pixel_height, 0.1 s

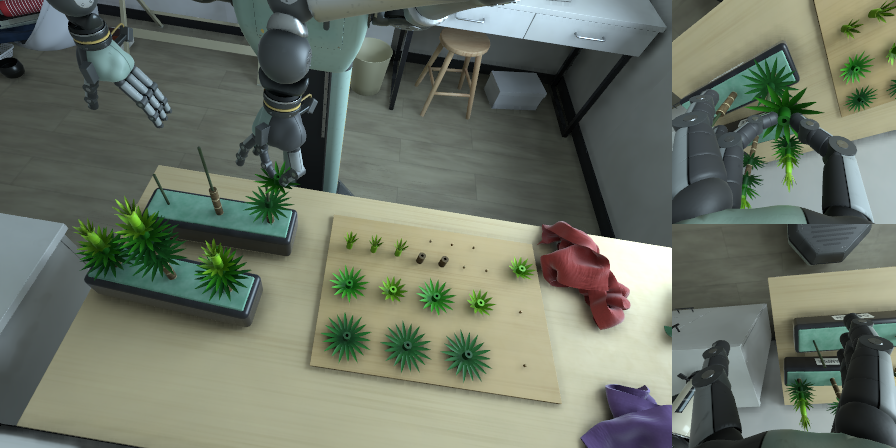R -394 553 627, 0 100 0, 99 0 -14, 126, tips 0 -75 145, 23 74 147, 0 74 147, -23 74 147. L -68 552 468, -8 99 -12, 79 -1 -62, 11, tips 0 15 144, 23 -79 145, 0 -14 146, -23 -78 145. Base. Camera 805, 7 84 55, 100 -8 0

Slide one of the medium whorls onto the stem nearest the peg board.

R126107251500500500500t500500500i500500500m500500500r500500500 L265170252500500501489t500497499i500495497m500504498r500494497 B500500500
